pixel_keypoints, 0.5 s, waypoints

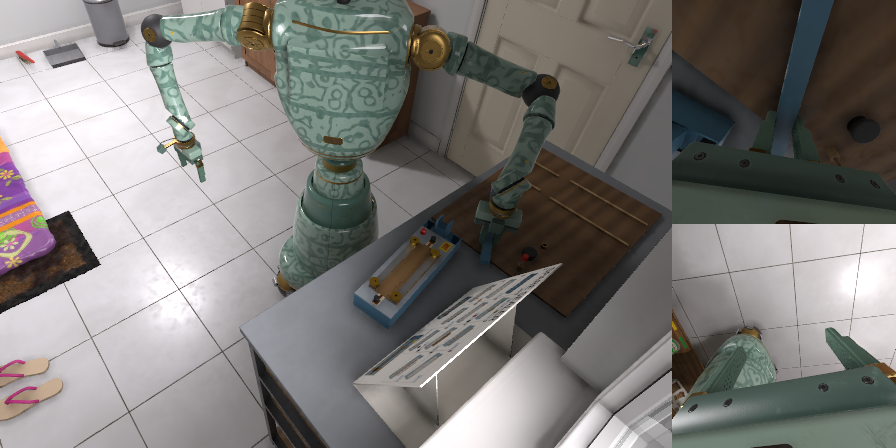R -522 -195 1677, -3 68 73, -71 -53 46, 110. L 426 46 1285, -3 68 73, 95 25 -20, 23. Base. Camera 1798, 3 -68 -73

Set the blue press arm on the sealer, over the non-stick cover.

R350380500 L664471489655518492648516488 B500500500
